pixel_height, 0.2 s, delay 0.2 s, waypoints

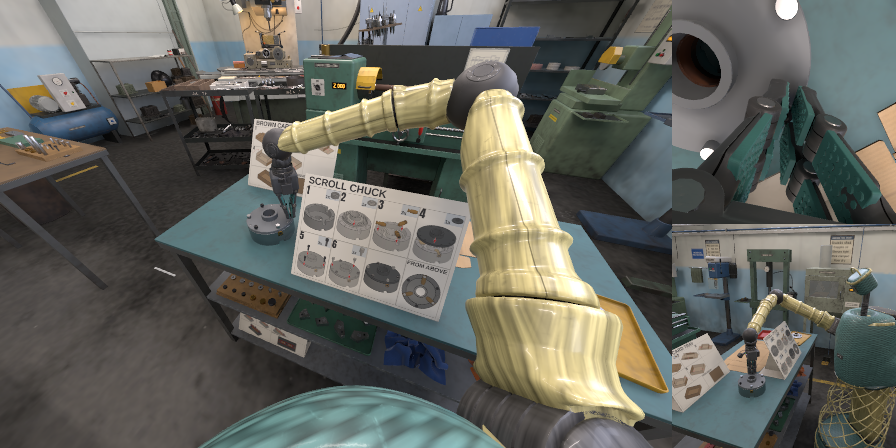R -163 467 628, 0 100 0, 94 0 33, 7. Base. Head -20 40. Camera 554, 0 64 77, 100 0 0

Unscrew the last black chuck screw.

R288209087500471501512 B500500500
